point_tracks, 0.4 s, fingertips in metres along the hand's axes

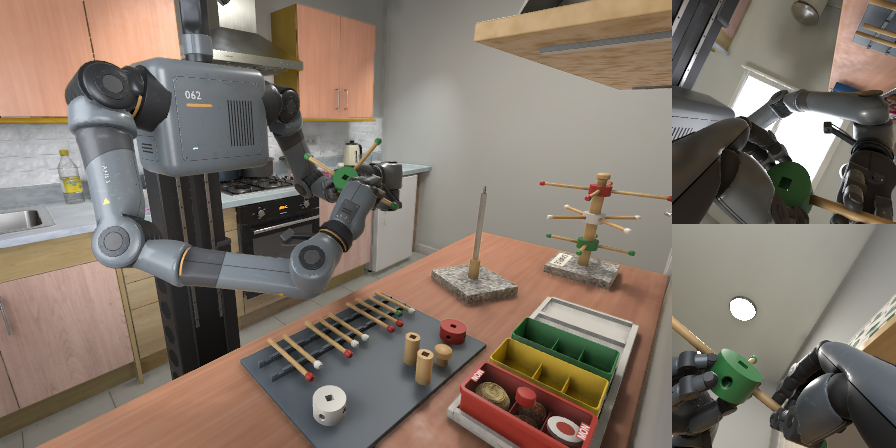R 71 -63 711, 50 -18 85, 29 -89 -35, 2, tips 16 37 123, 24 57 125, 6 56 125, -14 43 56. L 24 -92 751, -13 -1 -99, 96 -27 -12, 46, tips 18 -14 124, 26 -77 125, 6 -76 124, -14 -43 56. Base. Camera 474, 0 -95 -30
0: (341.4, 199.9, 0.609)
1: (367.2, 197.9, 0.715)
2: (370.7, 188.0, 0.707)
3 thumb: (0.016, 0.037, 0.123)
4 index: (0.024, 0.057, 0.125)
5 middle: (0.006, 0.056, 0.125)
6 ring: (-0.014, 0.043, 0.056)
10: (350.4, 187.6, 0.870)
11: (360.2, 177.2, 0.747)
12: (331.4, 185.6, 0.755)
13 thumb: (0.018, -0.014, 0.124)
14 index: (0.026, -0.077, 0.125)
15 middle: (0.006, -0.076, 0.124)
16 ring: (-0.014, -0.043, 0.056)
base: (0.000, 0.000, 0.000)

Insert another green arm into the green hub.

0: (338.4, 198.1, 0.611)
1: (364.6, 195.9, 0.717)
2: (367.7, 187.1, 0.710)
3 thumb: (0.023, 0.074, 0.103)
4 index: (0.022, 0.037, 0.115)
5 middle: (0.006, 0.037, 0.113)
10: (350.6, 187.5, 0.869)
11: (357.3, 178.1, 0.747)
12: (335.0, 184.6, 0.753)
13 thumb: (0.022, -0.056, 0.111)
14 index: (0.025, -0.055, 0.120)
15 middle: (0.005, -0.055, 0.117)
16 ring: (-0.013, -0.043, 0.056)
